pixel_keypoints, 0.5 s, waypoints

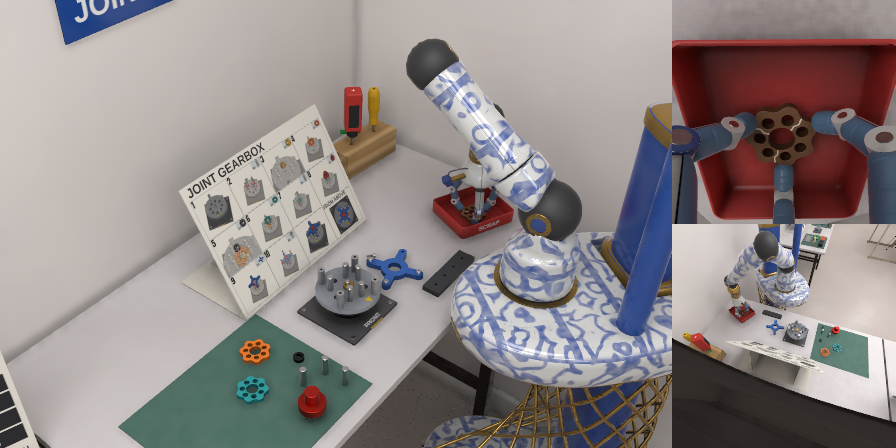R 329 -33 1867, -1 78 62, 5 -62 78, 52, tips 0 -34 146, 31 17 146, -28 16 145. Base. Camera 1148, 0 -78 -62

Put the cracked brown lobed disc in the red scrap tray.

R642418501637497498634464504t500493500i507504500m494504500 B500500500
